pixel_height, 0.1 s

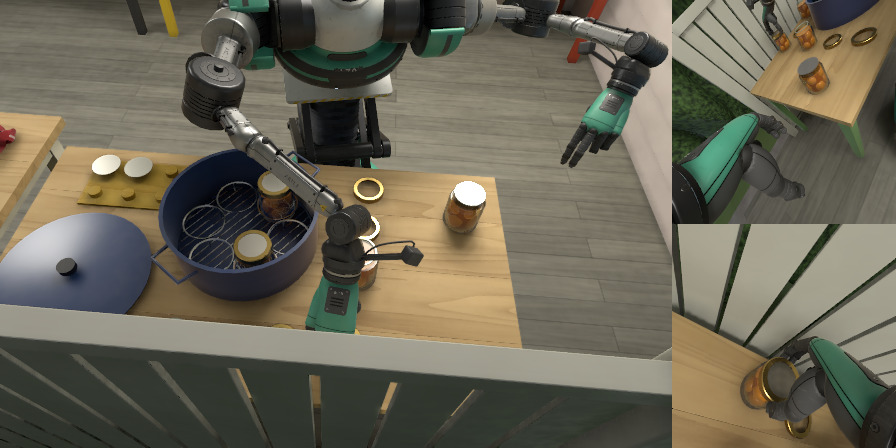R 25 752 303, 1 100 -1, -21 -1 -98, 68, tips 15 7 124, 24 89 125, 6 90 125, -10 43 56, -22 42 51. L 547 714 740, -1 100 0, 59 0 81, 83, tips 15 2 124, 24 -96 126, 6 -95 125, -10 -41 66, -21 -39 60. Base. Camera 854, 2 81 59, 100 -2 0

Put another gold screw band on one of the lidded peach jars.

R342341098501550500485t502513499i500493501m500494500r500500500l500500500 L576147141500500500501i500500500m500499501r500500500l500500500 B500500500
